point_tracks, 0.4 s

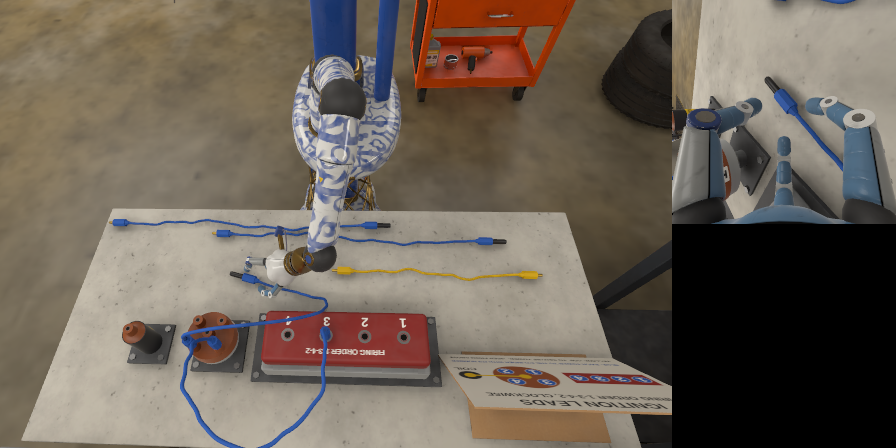R -202 134 1050, -66 25 70, 72 48 51, 57, tips 0 -37 146, 32 18 146, -32 19 147. Base. Camera 1014, -3 -52 -85
0: (285.1, 265.1, 0.966)
1: (247.1, 267.1, 1.031)
2: (270.9, 279.1, 1.070)
3: (0.000, -0.037, 0.146)
4: (0.032, 0.018, 0.146)
5: (-0.032, 0.019, 0.147)
base: (0.000, 0.000, 0.000)

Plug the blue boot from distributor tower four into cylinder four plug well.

0: (275.7, 271.1, 0.989)
1: (242.2, 271.2, 1.061)
2: (261.2, 281.9, 1.092)
3: (0.000, -0.030, 0.146)
4: (0.025, 0.015, 0.146)
5: (-0.026, 0.015, 0.147)
